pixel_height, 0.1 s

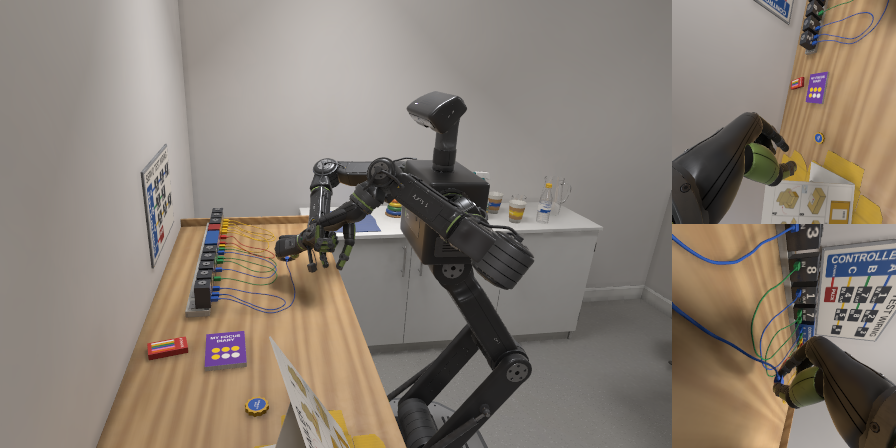R -153 714 1551, -5 68 73, -100 0 -7, 2, tips 15 35 124, 16 58 126, 6 45 63, -10 42 56, -22 42 51. L 5 446 956, -8 90 -44, 93 -9 -37, 8, tips 16 -30 125, 15 -62 126, 6 -43 74, -10 -40 66, -21 -39 59. Base. Camera 781, 1 35 94, 100 -3 0

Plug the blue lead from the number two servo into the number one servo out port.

R275256080502484498498t502513496i502486495m500500500r500501500l501500500 L331262334500500500501t500500500i501500500m500500499r500500500l500500500 B500500500
